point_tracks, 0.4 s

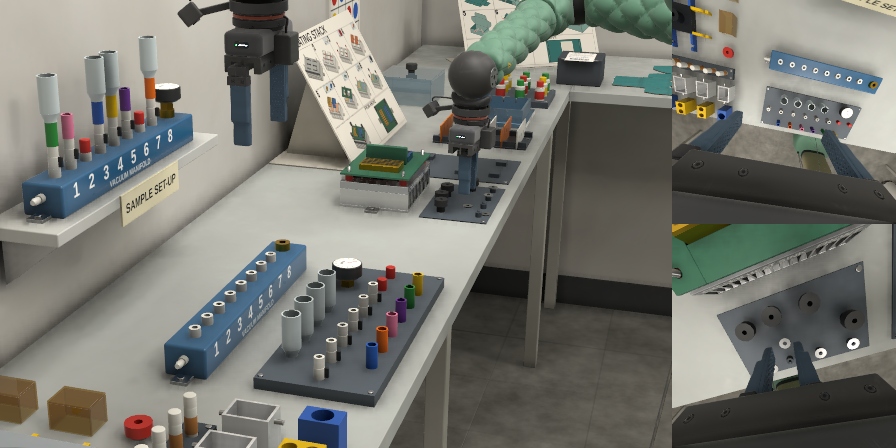R 244 -73 2085, -1 94 34, 40 -31 86, 27. L -92 -124 1379, 0 94 34, 31 -32 90, 110. Base. Camera 678, 0 -94 -34
0: (469.4, 121.4, 2.045)
1: (462.5, 187.6, 2.065)
2: (470.0, 180.5, 2.106)
10: (258.3, 24.5, 1.338)
11: (279.0, 109.9, 1.437)
12: (240.2, 135.4, 1.320)
base: (0.000, 0.000, 0.000)

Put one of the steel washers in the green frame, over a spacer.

0: (470.2, 126.9, 2.047)
1: (463.4, 193.0, 2.067)
2: (470.9, 185.8, 2.108)
10: (258.2, 24.5, 1.338)
11: (278.8, 109.9, 1.437)
12: (240.0, 135.4, 1.320)
